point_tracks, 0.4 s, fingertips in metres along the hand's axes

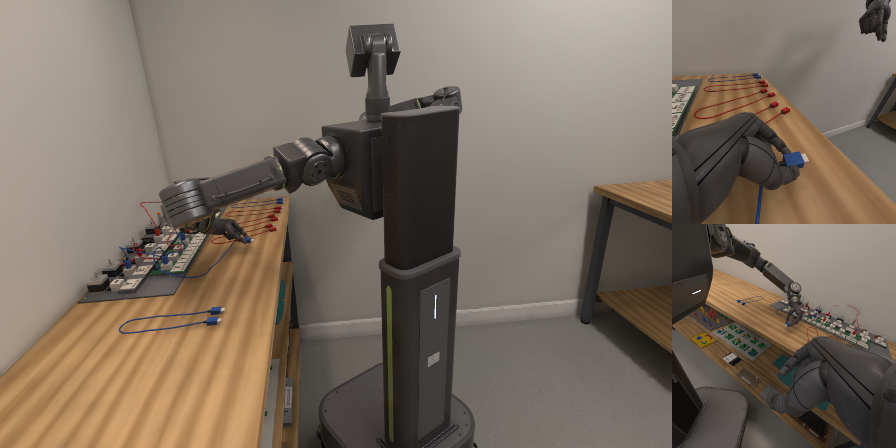R 66 -187 1409, 19 97 -11, -95 16 -26, 17, tips 12 19 105, 13 60 105, 5 36 63, -8 33 56, -18 32 50. L -296 48 1287, 73 64 22, -3 36 -93, 7, tips 13 -24 104, 13 -51 105, 6 -36 59, -8 -34 52, -18 -33 48. Base. Camera 526, -6 -93 -36
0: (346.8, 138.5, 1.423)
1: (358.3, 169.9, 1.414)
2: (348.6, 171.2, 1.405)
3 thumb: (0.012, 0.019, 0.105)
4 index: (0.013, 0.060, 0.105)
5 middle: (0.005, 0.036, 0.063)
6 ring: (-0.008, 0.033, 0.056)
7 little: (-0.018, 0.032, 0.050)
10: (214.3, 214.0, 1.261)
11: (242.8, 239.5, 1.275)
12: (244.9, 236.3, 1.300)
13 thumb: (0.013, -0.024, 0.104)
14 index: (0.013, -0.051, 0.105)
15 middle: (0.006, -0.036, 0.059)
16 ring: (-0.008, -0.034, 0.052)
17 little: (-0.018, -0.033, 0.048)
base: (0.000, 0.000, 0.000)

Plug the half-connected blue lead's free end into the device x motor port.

0: (346.8, 138.5, 1.423)
1: (358.2, 169.9, 1.414)
2: (348.6, 171.2, 1.405)
3 thumb: (0.013, 0.019, 0.105)
7 little: (-0.017, 0.032, 0.050)
10: (213.5, 210.2, 1.256)
11: (242.5, 235.4, 1.273)
12: (244.0, 233.0, 1.292)
13 thumb: (0.013, -0.029, 0.103)
14 index: (0.014, -0.047, 0.104)
15 middle: (0.006, -0.036, 0.057)
16 ring: (-0.008, -0.035, 0.050)
17 little: (-0.018, -0.034, 0.046)
